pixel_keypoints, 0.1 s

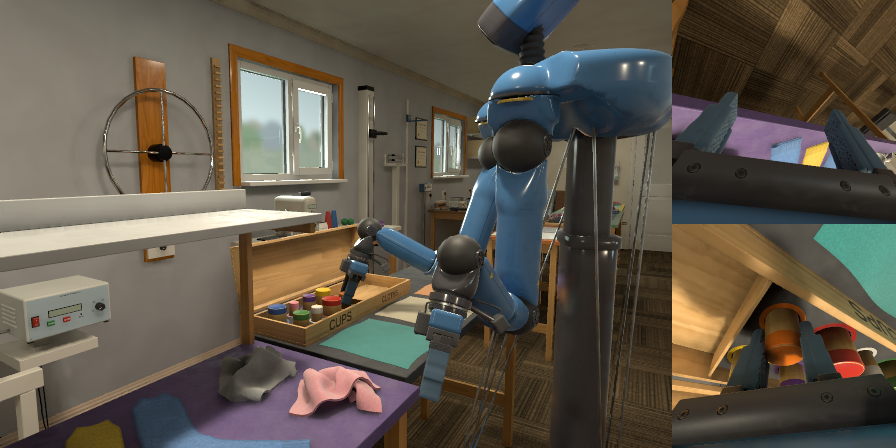R 28 228 1371, -33 94 5, 17 11 -98, 35. L 151 265 719, -27 94 -21, -18 -26 -95, 94. Base. Camera 441, -1 -99 -12

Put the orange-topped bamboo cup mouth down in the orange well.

R521556500506607497510614504 L609635500 B500500500
